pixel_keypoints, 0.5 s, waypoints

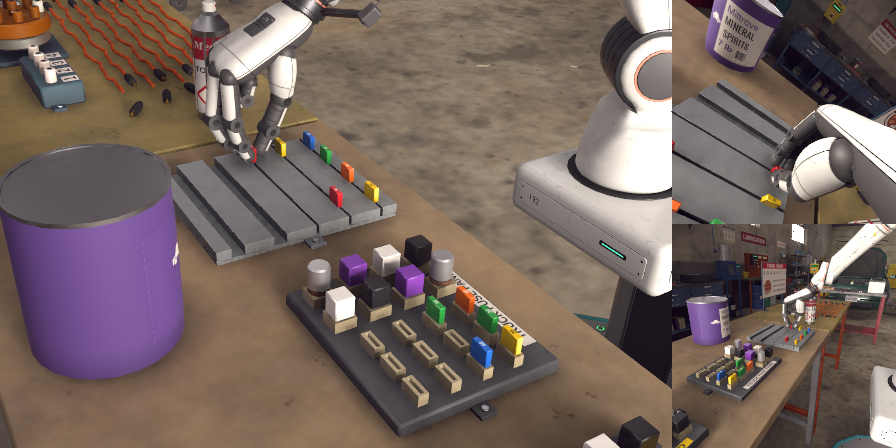R -119 -111 1154, -8 86 50, -88 17 -43, 1, tips 22 55 176, 34 77 178, 9 78 177, -14 57 91, -30 55 82. Base. Camera 532, 2 -85 -52

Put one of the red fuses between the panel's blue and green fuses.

R418231483422355483411358484t503528489i497487494m499487494r499501492l500502493 B500500500
